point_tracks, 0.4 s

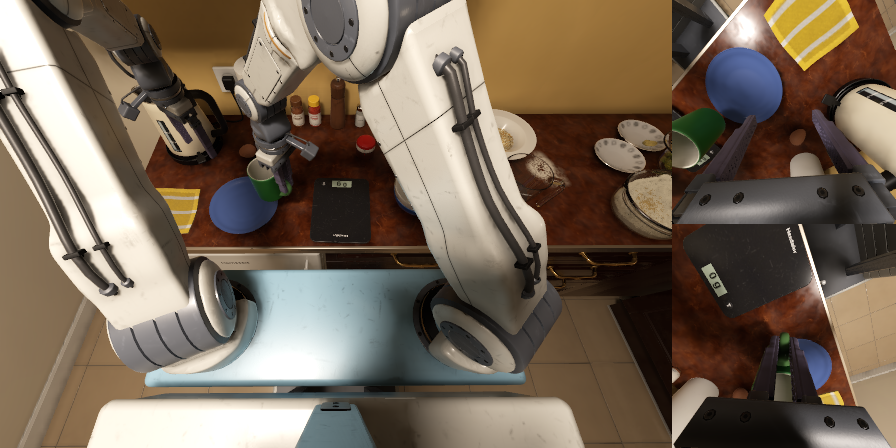R -122 -97 642, 0 46 89, -50 77 -40, 14. L -346 -199 662, 0 47 88, -83 -49 26, 80. Camera 671, 0 -47 -88
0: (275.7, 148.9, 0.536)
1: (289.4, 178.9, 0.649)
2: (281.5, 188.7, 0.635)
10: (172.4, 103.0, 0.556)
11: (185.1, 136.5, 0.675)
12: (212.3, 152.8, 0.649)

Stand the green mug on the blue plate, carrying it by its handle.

0: (239.1, 163.4, 0.569)
1: (255.9, 191.1, 0.680)
2: (251.0, 196.8, 0.672)
